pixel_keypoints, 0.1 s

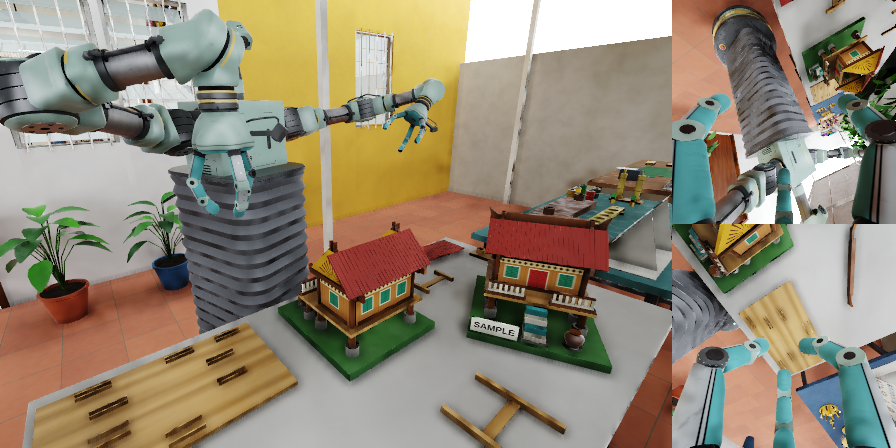R -176 -33 556, 2 94 33, -38 32 -87, 40, tips 0 -28 146, 24 14 147, -25 14 146. L 243 -318 1224, -54 83 -17, 63 26 -73, 130, tips 0 74 147, 64 -36 147, -63 -36 147. Base. Camera 530, -2 -94 -33

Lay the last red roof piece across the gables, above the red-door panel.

R386360500408462504383478496t500500501i500500500m500499501 L580334500579373504550369497t500500500i500500500m500500500 B504485552
